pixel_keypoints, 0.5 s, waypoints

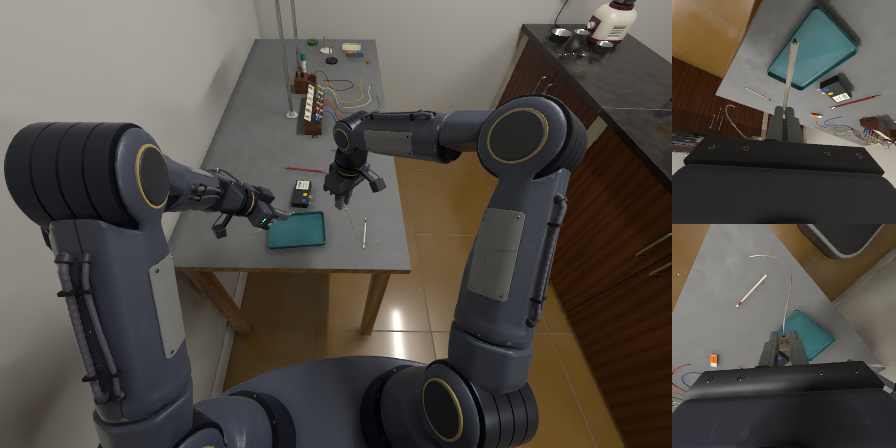R 17 -57 760, -10 56 82, -68 57 -46, 15. L -138 -24 760, 51 18 84, -57 -66 49, 4. Camera 766, 0 -60 -80

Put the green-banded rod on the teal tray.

R485419496486466490483475497 L386459473427481462429488465
